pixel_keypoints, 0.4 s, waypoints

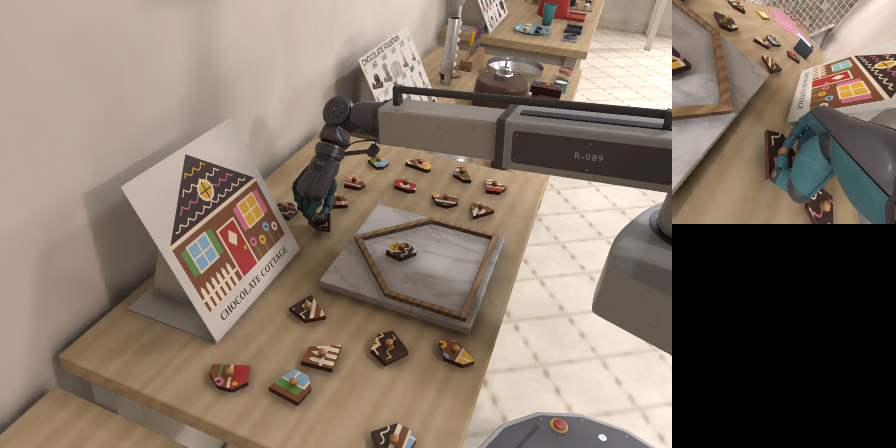R -37 -7 1264, -4 83 55, -51 46 -73, 0, tips 18 36 104, 19 58 104, 7 33 80, -8 30 73, -17 31 64. Base. Camera 721, 4 -83 -55

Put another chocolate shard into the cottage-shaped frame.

R489403469493476470483482472t500504498i501494497m500499494r500498494l501499496
